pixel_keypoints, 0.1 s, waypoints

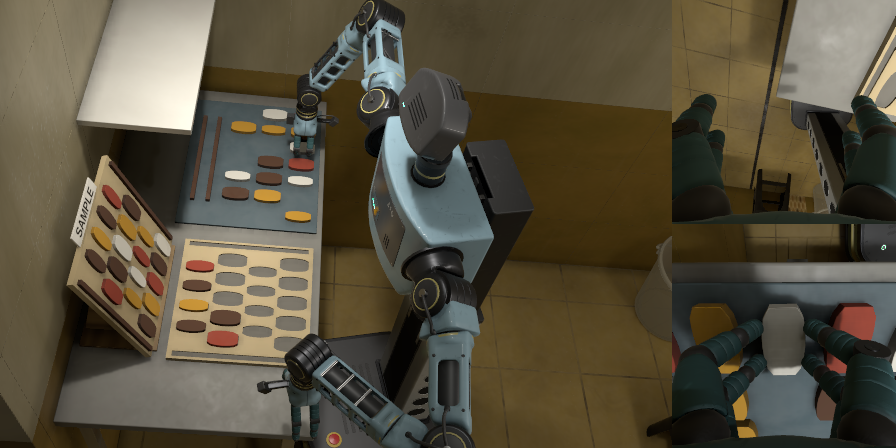R -97 -227 2134, -11 58 81, -1 81 -59, 33, tips 19 -25 130, 19 24 131, -19 24 131, -19 -25 131. L -76 374 1527, -12 58 81, -20 -81 55, 112, tips 19 66 131, 19 -66 131, -19 -66 131, -19 66 131. Base. Camera 1628, 11 -58 -81

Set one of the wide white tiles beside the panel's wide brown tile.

R469334495466370493466385497t500504499i500492498m500490497r500511497 L467732500458722500468811500 B500500500
